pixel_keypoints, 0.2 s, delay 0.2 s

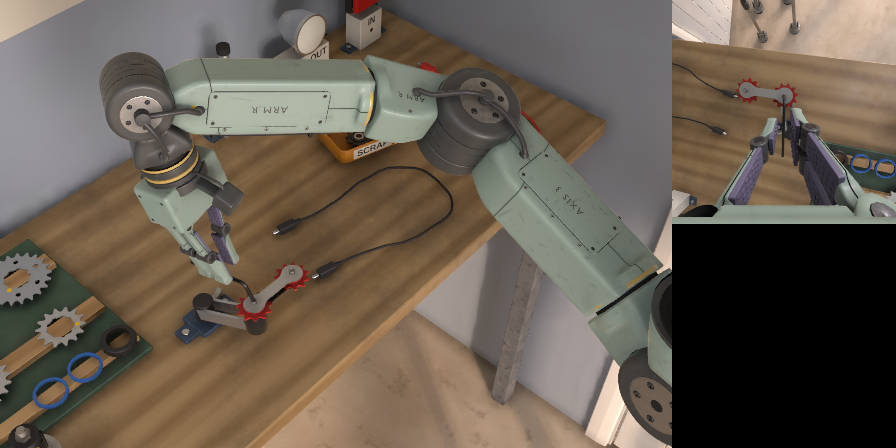R -138 42 1063, 25 69 68, -56 68 -48, 16. Camera 940, 0 -69 -72

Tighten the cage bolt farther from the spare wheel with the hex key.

R347452511396544508376575508
